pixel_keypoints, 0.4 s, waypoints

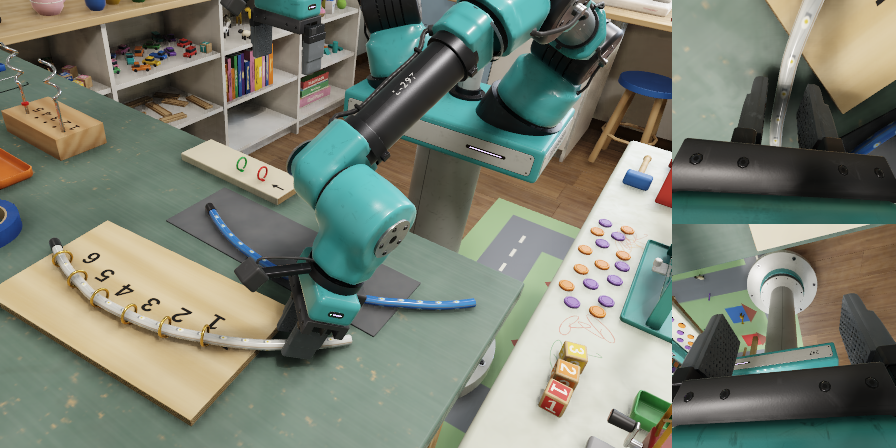R -81 -273 872, -7 81 59, -80 -40 45, 94. L -48 137 659, -43 77 46, -22 -59 78, 30. Camera 530, 7 -81 -59

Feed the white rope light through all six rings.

R451137500 L515513478466600488476655471
